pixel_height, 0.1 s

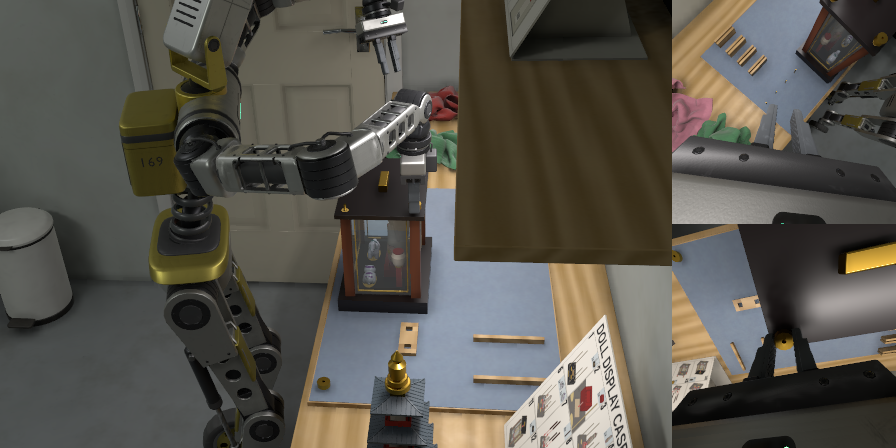R 99 914 1494, 1 100 0, 9 0 100, 23. L 81 830 1979, 19 87 -46, -92 0 -38, 20. Base. Camera 1186, -3 54 84, 100 6 0

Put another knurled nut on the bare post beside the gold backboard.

R413202272500552500477 L390067356 B500500500
